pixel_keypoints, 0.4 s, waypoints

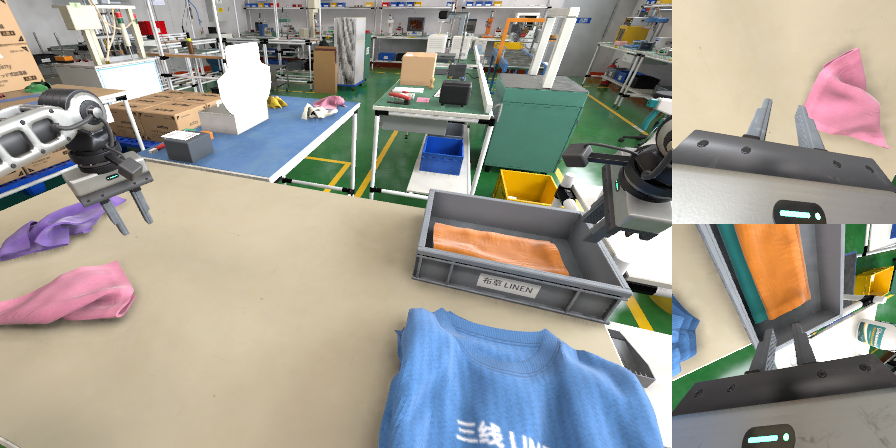R 407 4 489, 15 47 87, 30 -86 41, 24. L -382 -3 587, 3 78 62, -67 47 -57, 34. Base. Head 20 34. Camera 448, 0 -82 -57

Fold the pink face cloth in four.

R808436500 L240439555251530534283513536 B500500500
